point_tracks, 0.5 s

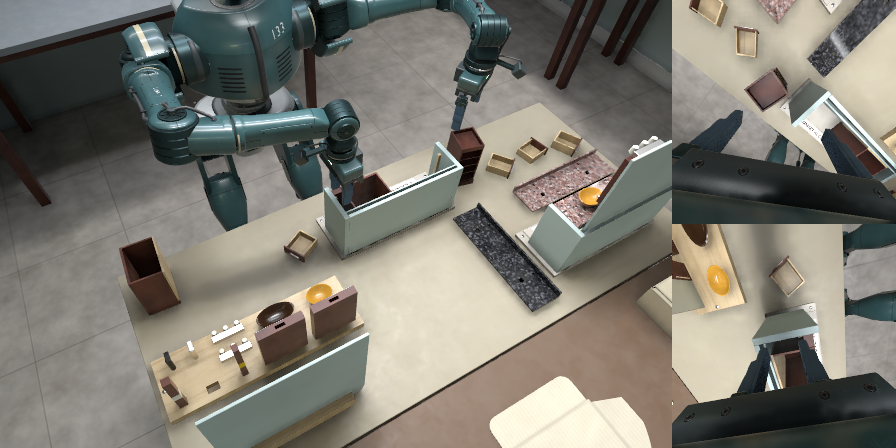R 11 -72 1094, 1 60 80, -48 -70 53, 41. L 311 -270 1164, -1 60 80, -52 68 -51, 110. Base. Camera 1039, 0 -59 -81
0: (339.8, 152.4, 0.998)
1: (346.6, 199.8, 1.078)
2: (333.5, 181.9, 1.110)
10: (477.6, 66.6, 1.068)
11: (454.5, 125.4, 1.131)
12: (475.4, 94.7, 1.197)
base: (0.000, 0.000, 0.000)

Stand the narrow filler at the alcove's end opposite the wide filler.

0: (303.8, 193.8, 0.922)
1: (313.6, 241.5, 1.002)
2: (300.5, 220.9, 1.034)
